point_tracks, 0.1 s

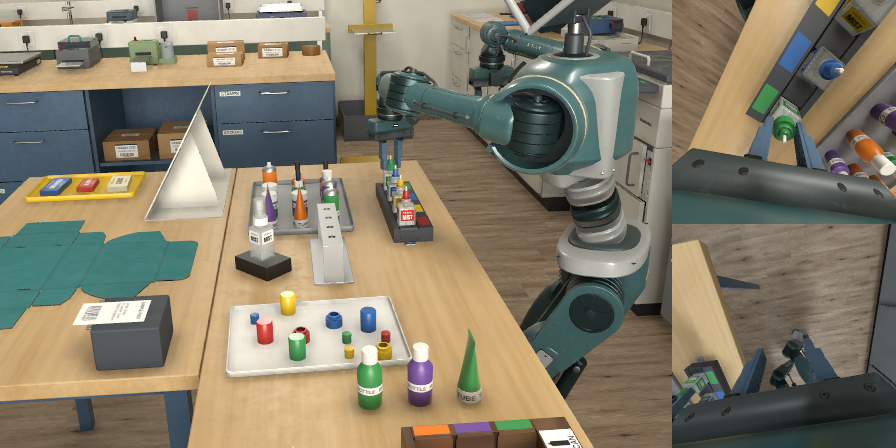R 420 -308 2049, 2 93 36, 99 -7 13, 52. L 141 -155 1931, 3 93 36, -90 18 -39, 29. Base. Camera 650, -2 -93 -36
0: (490.6, 66.3, 2.006)
1: (475.7, 111.1, 2.044)
2: (501.0, 109.7, 2.053)
10: (389.4, 117.3, 1.889)
11: (381.4, 164.4, 1.922)
12: (397.9, 161.6, 1.941)
base: (0.000, 0.000, 0.000)

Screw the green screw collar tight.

0: (490.6, 66.3, 2.006)
1: (475.7, 111.2, 2.044)
2: (501.0, 109.7, 2.053)
10: (389.8, 117.3, 1.888)
11: (385.8, 163.0, 1.932)
12: (393.6, 162.9, 1.930)
